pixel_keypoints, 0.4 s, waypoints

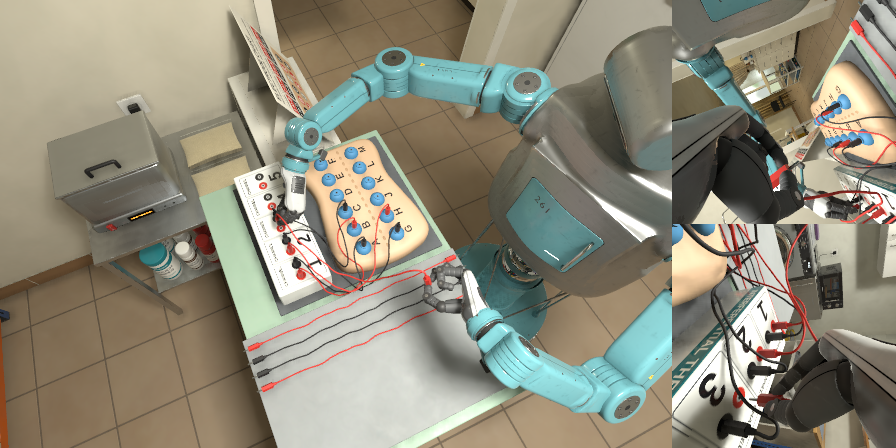R -140 -14 1019, -53 54 65, 25 83 -49, 0, tips 15 35 124, 16 56 126, 6 45 63. L 178 115 819, -82 -15 55, -42 81 -41, 1, tips 18 -34 106, 19 -56 106, 7 -45 63. Base. Camera 1896, -3 -45 -89

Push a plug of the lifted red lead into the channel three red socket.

R466449502444488500444494504t503522492i505477490m500500500 L647605501585588503587578500t500492497i503511492m500500500 B500500500
